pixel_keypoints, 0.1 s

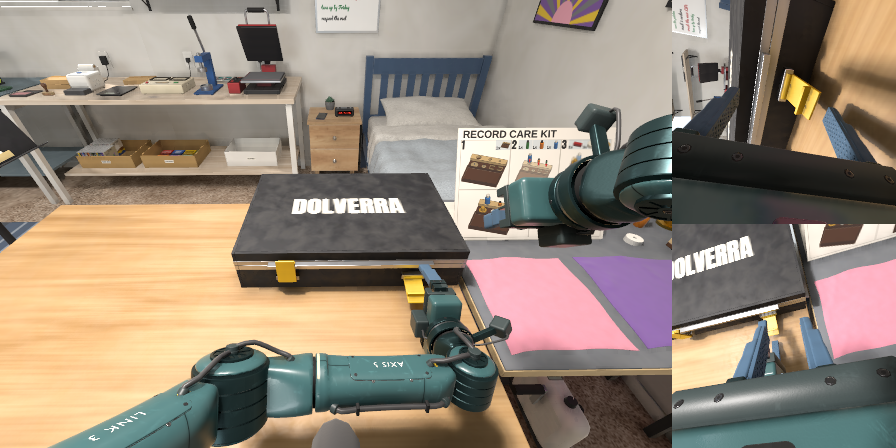R 243 -4 414, -1 17 98, 100 1 1, 36. L 174 139 584, 0 -31 95, 1 95 31, 96. Base. Head 0 38. Camera 1322, 0 -79 -62

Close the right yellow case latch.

R739462500 L606658509 B500500500 E500500
